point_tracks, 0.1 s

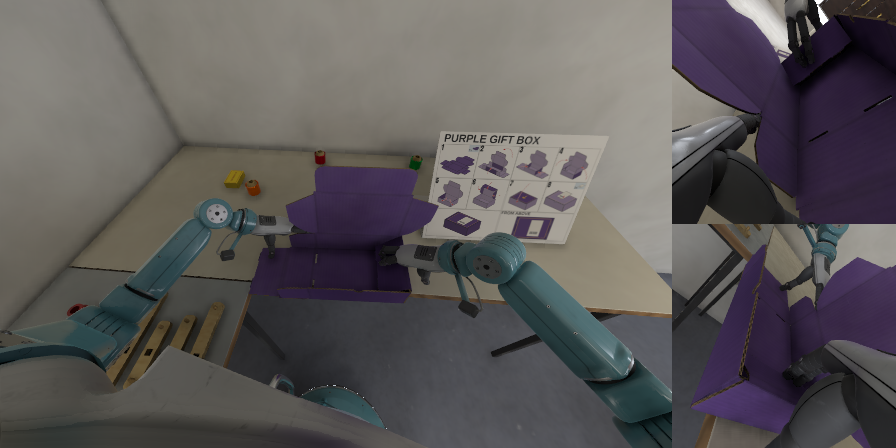R 171 116 562, 3 47 88, -88 -40 25, 96, tips 16 -11 123, 22 103 125, 4 107 125. L -129 61 643, 21 57 79, -92 38 -3, 96, tips 23 15 121, 27 -143 97, 4 -154 102. Base. Head 17 50. Camera 1335, 0 -64 -77
0: (416.9, 252.4, 0.456)
1: (425.7, 280.0, 0.548)
2: (381.5, 259.0, 0.576)
3: (0.016, -0.011, 0.123)
4: (0.022, 0.103, 0.125)
5: (0.004, 0.107, 0.125)
10: (271.8, 219.7, 0.548)
11: (271.2, 251.9, 0.641)
12: (308.7, 236.4, 0.645)
13: (0.023, 0.015, 0.121)
14: (0.027, -0.143, 0.097)
15: (0.004, -0.154, 0.102)
base: (0.000, 0.000, 0.000)
head: (0.300, 0.873)

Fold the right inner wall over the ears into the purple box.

0: (417.7, 245.9, 0.466)
1: (423.3, 271.6, 0.561)
2: (382.5, 258.1, 0.579)
3: (0.015, 0.002, 0.124)
4: (0.022, 0.096, 0.126)
5: (0.004, 0.106, 0.125)
10: (271.4, 223.6, 0.555)
11: (272.3, 254.5, 0.650)
12: (309.1, 239.0, 0.650)
13: (0.021, 0.011, 0.123)
14: (0.030, -0.143, 0.097)
15: (0.004, -0.153, 0.103)
